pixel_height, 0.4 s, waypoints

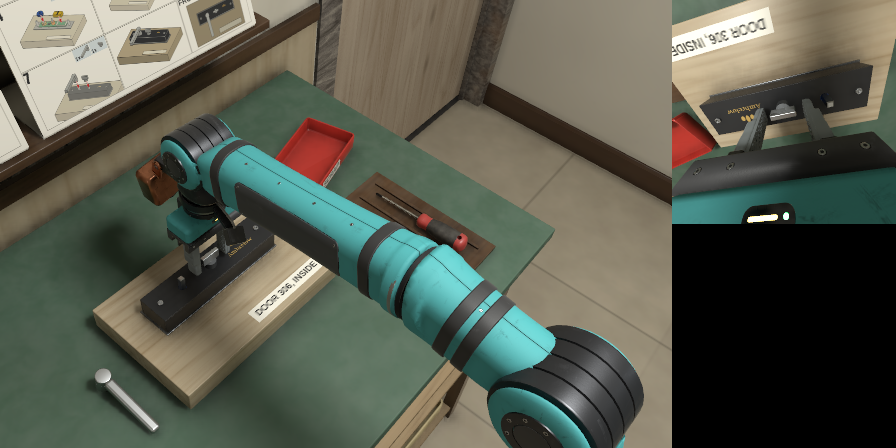R -131 884 692, 0 100 0, -64 0 -77, 50. Base. Camera 992, 6 75 66, 100 -8 0

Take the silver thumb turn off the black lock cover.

R208255107500500500454
